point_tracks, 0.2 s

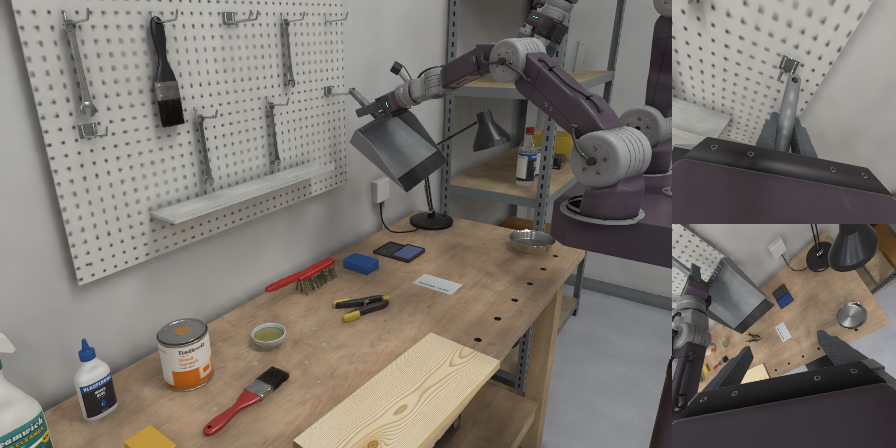R 502 -413 1366, -38 82 43, 81 7 59, 110. L 81 -333 1485, -69 11 72, 61 -44 66, 22. Camera 710, -3 -94 -35
0: (545.2, 26.4, 1.315)
1: (505.9, 64.3, 1.328)
2: (534.4, 75.9, 1.405)
10: (394.2, 98.2, 1.399)
11: (366.7, 107.7, 1.499)
12: (358.5, 111.9, 1.471)

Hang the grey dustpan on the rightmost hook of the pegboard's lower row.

0: (545.4, 26.4, 1.315)
1: (506.1, 64.3, 1.328)
2: (534.6, 76.0, 1.404)
10: (394.5, 96.5, 1.398)
11: (365.1, 108.4, 1.491)
12: (361.2, 110.4, 1.477)
